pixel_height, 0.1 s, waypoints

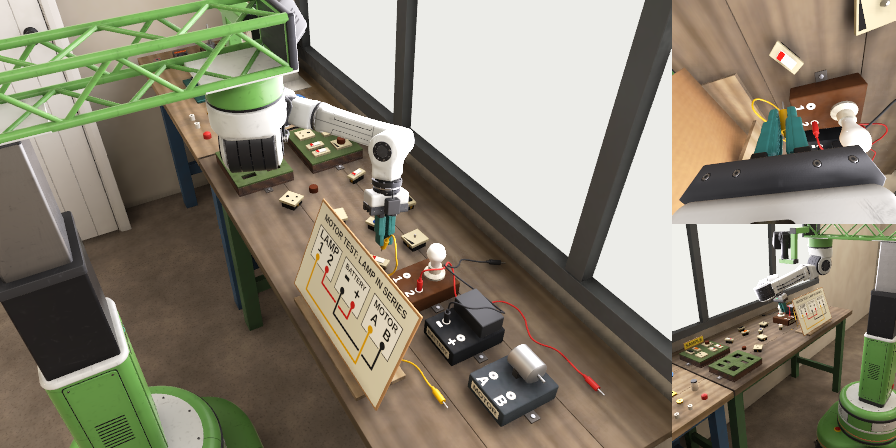R 84 928 1058, -5 95 -30, 94 15 32, 12. Base. Camera 1060, -2 64 77, 100 3 0

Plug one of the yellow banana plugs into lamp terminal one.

R400246122487501488488 B499501500
